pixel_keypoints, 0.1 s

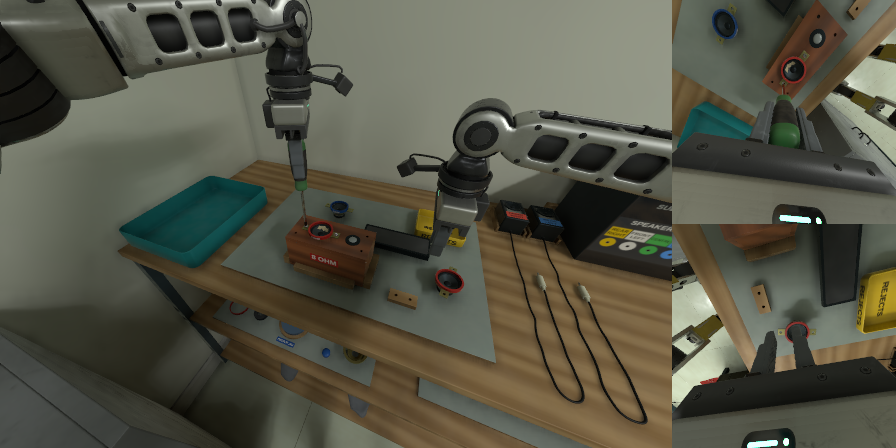R 189 37 421, 1 76 65, 36 -61 71, 22. L -70 -109 430, 0 76 65, 5 65 -76, 29. Base. Head 0 40. Camera 1294, 0 -77 -64

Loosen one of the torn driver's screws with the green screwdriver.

R620446501 L456315516466421539461415482 B500500500
